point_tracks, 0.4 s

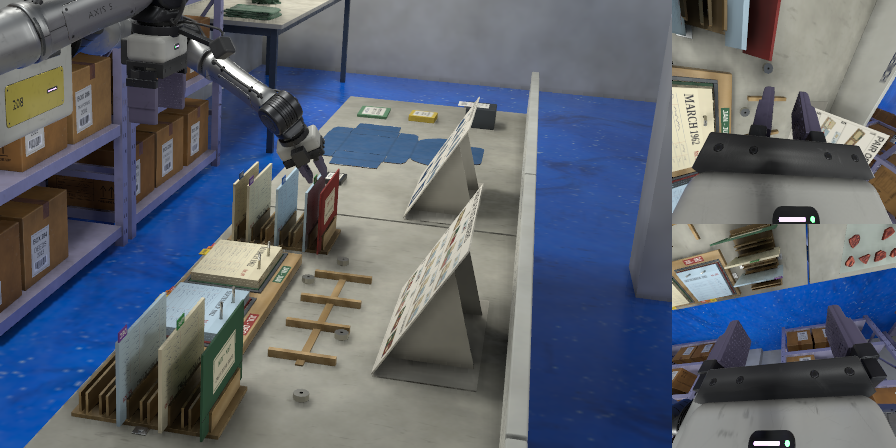R -248 -163 1393, -6 94 33, -20 31 -93, 94. L -46 -117 2259, 43 71 55, 90 -34 -26, 25. Base. Camera 862, 6 -94 -33
0: (156.8, 18.9, 1.354)
1: (171.2, 97.8, 1.446)
2: (141.1, 114.5, 1.340)
10: (290.6, 130.4, 2.192)
11: (323.7, 167.6, 2.253)
12: (305.9, 174.6, 2.264)
base: (0.000, 0.000, 0.000)

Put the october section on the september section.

0: (156.7, 18.9, 1.354)
1: (171.1, 97.8, 1.447)
2: (141.0, 114.5, 1.341)
10: (308.8, 113.2, 2.260)
11: (329.5, 158.7, 2.314)
12: (310.7, 161.1, 2.323)
